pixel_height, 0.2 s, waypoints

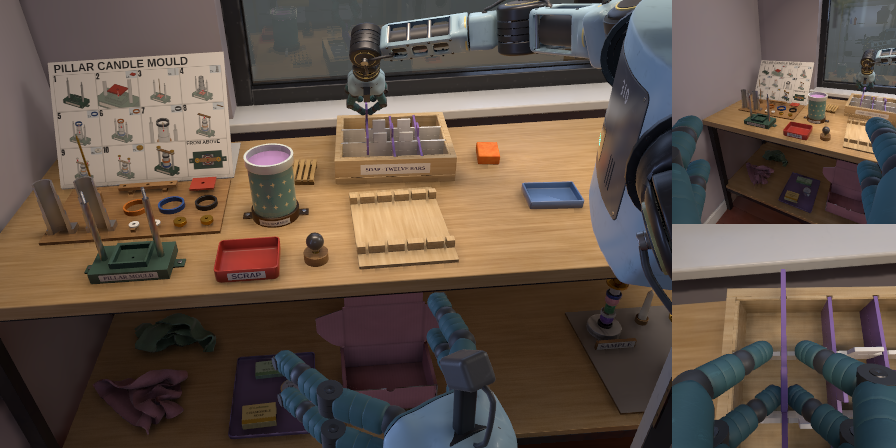R 48 534 1277, 2 82 58, 100 0 -3, 15, tips 19 -15 131, 19 16 131, -19 8 129, -19 -8 129. L 11 329 301, -45 8 89, 89 3 45, 112, tips 19 66 131, 19 -66 131, -19 -66 131, -19 66 131. Base. Camera 677, -3 57 82, 100 5 0

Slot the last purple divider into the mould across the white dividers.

R366106137500500500501t500500500i500500500m500484492r500515492 L369352349500500500500
